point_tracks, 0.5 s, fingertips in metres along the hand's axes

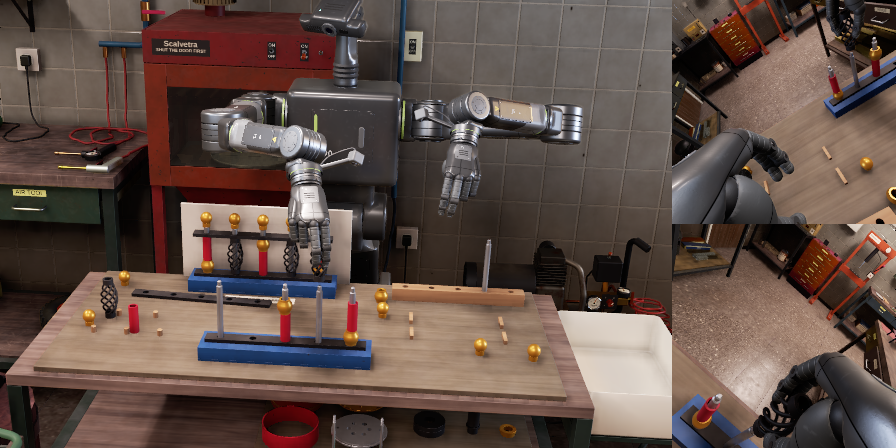R -32 63 1651, 3 95 31, 11 30 -95, 28, tips 15 24 124, 24 67 125, 6 66 125, -11 43 56, -22 42 51. L 238 -39 1880, -16 92 36, 7 -35 93, 41, tips 15 -19 125, 24 -75 126, 6 -75 126, -10 -40 66, -21 -40 59. Base. Camera 1755, 3 -94 -35
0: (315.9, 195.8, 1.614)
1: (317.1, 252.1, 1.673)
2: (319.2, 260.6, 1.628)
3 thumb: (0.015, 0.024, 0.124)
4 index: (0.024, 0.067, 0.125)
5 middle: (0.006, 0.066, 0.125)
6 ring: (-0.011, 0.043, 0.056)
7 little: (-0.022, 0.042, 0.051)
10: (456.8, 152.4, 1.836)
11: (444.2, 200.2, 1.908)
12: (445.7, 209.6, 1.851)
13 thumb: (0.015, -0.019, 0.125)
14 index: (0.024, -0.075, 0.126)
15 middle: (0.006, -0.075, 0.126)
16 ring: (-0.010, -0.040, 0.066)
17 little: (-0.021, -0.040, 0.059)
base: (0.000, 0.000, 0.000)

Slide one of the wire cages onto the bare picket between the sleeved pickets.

0: (316.1, 207.0, 1.622)
1: (317.7, 263.9, 1.674)
2: (319.2, 270.0, 1.643)
3 thumb: (0.016, 0.034, 0.122)
4 index: (0.023, 0.061, 0.124)
5 middle: (0.006, 0.061, 0.123)
6 ring: (-0.011, 0.044, 0.056)
7 little: (-0.021, 0.041, 0.051)
10: (456.7, 152.4, 1.836)
11: (444.1, 200.2, 1.908)
12: (445.5, 209.5, 1.851)
15 middle: (0.006, -0.074, 0.125)
